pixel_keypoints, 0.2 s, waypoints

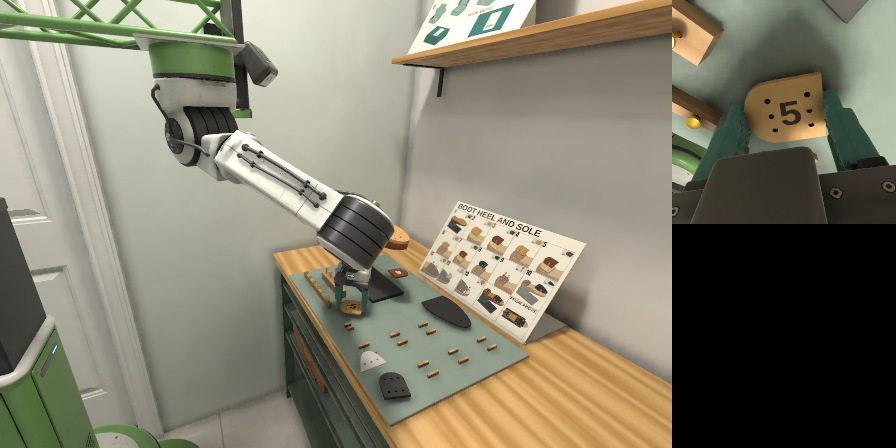R 46 234 894, -2 94 34, 97 11 -24, 65. Base. Camera 1365, 2 -94 -35

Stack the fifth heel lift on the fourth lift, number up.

R517537487503589489528597486 B500500500
